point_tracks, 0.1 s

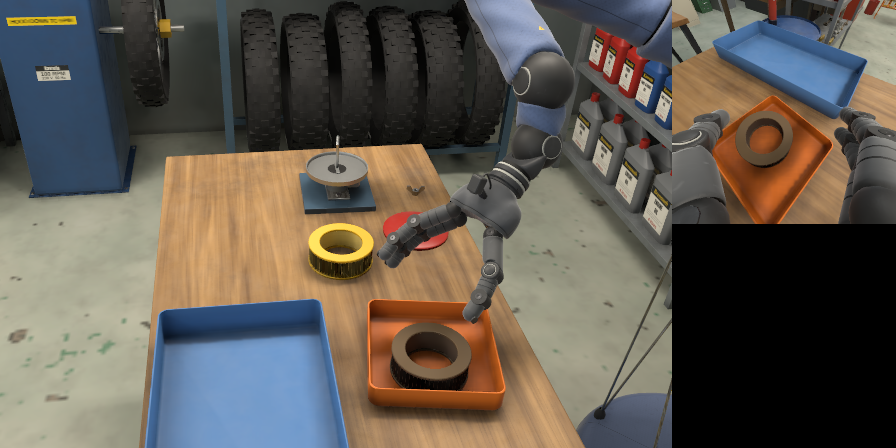R 143 83 1046, -63 77 -9, -64 -45 62, 146, tips 0 -85 177, 15 84 178, -15 83 178. Camera 805, 3 -82 -56
0: (479.2, 216.2, 1.057)
1: (473.0, 306.9, 0.995)
2: (392.2, 252.1, 1.098)
3: (0.000, -0.085, 0.177)
4: (0.015, 0.084, 0.178)
5: (-0.015, 0.083, 0.178)

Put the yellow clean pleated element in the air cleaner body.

0: (466.5, 198.0, 1.091)
1: (453.3, 283.6, 1.030)
2: (382.8, 230.5, 1.139)
4: (0.015, 0.084, 0.179)
